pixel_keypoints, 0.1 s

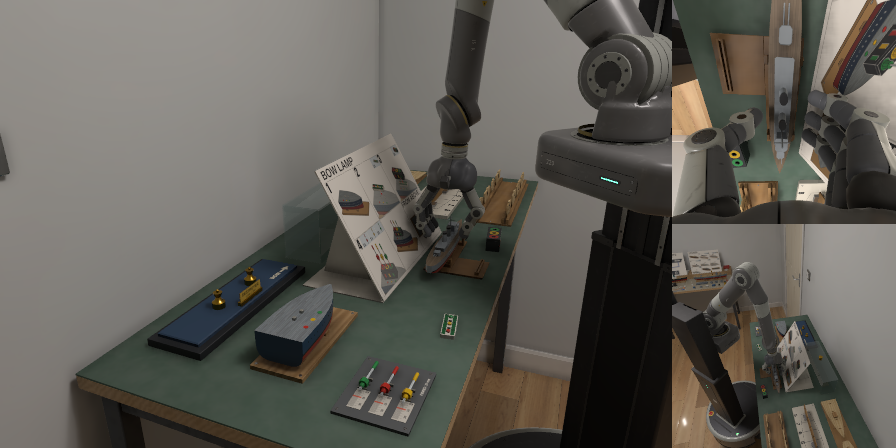R 268 7 1275, -1 93 36, -90 -16 39, 58, tips 0 -41 176, 30 40 179, 0 40 178, -30 39 178. Base. Camera 1334, -2 -94 -35

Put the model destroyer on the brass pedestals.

R614447507626522506592512508t500500500i500500500m500499500r500500500 B500500500
